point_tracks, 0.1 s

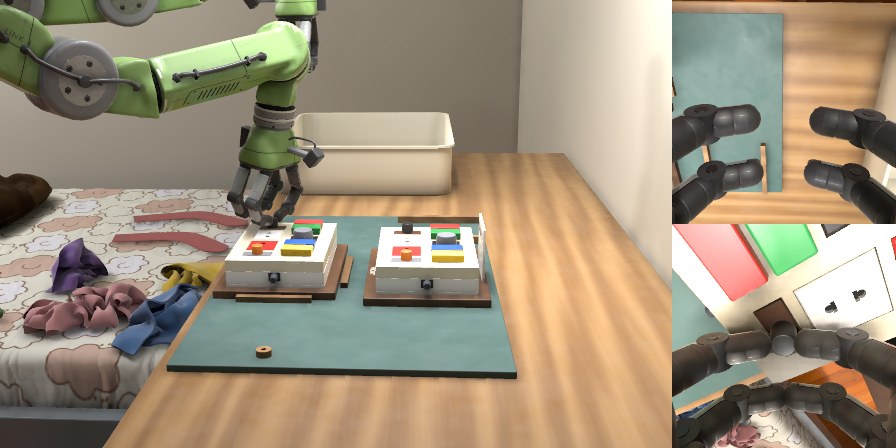R -110 -5 1382, -13 92 36, -55 23 -80, 12, tips 18 -14 131, 18 14 131, -18 7 131, -18 -6 131. L -63 -256 1565, 2 96 27, 10 -27 96, 26, tips 18 21 131, 18 -21 131, -18 -20 130, -18 21 131. Base. Camera 430, -2 -96 -27
0: (270.1, 143.4, 1.339)
1: (268.2, 217.4, 1.395)
2: (255.2, 222.2, 1.370)
3: (0.018, -0.014, 0.131)
4: (0.018, 0.014, 0.131)
5: (-0.018, 0.007, 0.131)
6: (-0.018, -0.006, 0.131)
10: (295.8, -0.4, 1.533)
11: (300.0, 70.7, 1.587)
12: (296.1, 73.7, 1.543)
13: (0.018, 0.021, 0.131)
14: (0.018, -0.021, 0.131)
15: (-0.018, -0.020, 0.130)
16: (-0.018, 0.021, 0.131)
base: (0.000, 0.000, 0.000)

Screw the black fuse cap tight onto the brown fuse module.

0: (269.8, 143.6, 1.339)
1: (271.6, 217.9, 1.393)
2: (259.9, 220.0, 1.382)
3: (0.018, -0.010, 0.129)
4: (0.018, 0.009, 0.128)
5: (-0.018, 0.002, 0.127)
6: (-0.018, 0.000, 0.127)
10: (295.7, -0.4, 1.534)
11: (299.9, 70.7, 1.588)
12: (296.1, 73.7, 1.543)
